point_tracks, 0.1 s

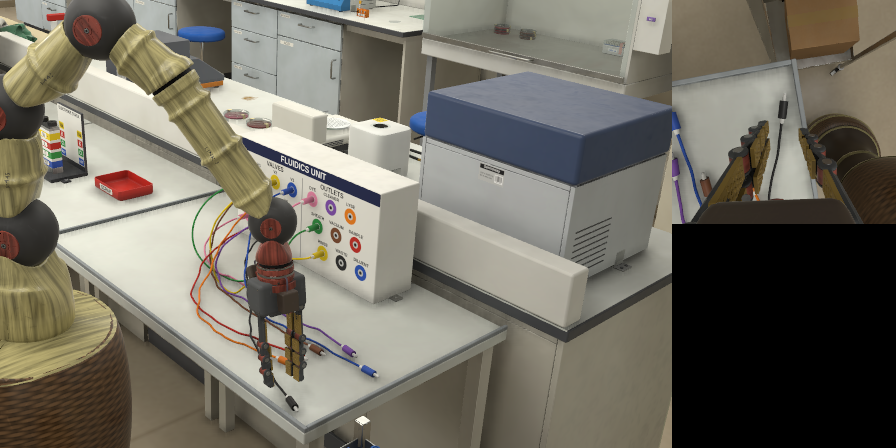R -97 260 1498, 3 95 30, -82 20 -54, 40. Base. Camera 889, 4 -92 -39
0: (276.8, 307.2, 1.462)
1: (294.9, 364.8, 1.515)
2: (265.8, 374.7, 1.482)
base: (0.000, 0.000, 0.000)

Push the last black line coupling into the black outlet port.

0: (277.0, 311.6, 1.466)
1: (299.5, 367.8, 1.522)
2: (261.8, 380.7, 1.480)
